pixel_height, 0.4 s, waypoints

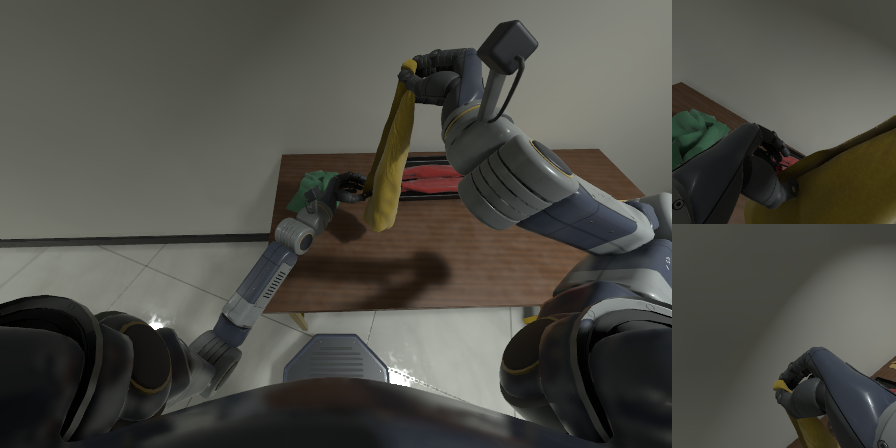R 108 164 374, -62 25 74, 68 -29 67, 0, tips 15 44 123, 21 55 125, 4 54 124, -13 50 122, -27 52 109. L 77 457 411, 95 17 26, 26 0 -96, 34, tips 15 -23 124, 21 -72 125, 4 -72 125, -13 -69 122, -28 -73 109. Base. Head 0 57. Camera 674, 0 84 54, 100 0 0

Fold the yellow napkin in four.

R406073510t502507498i500494497m500499499r500500500l500501500 L365187217500502500489t499495500i500506500m500508500r500507500l500509500 B500500500
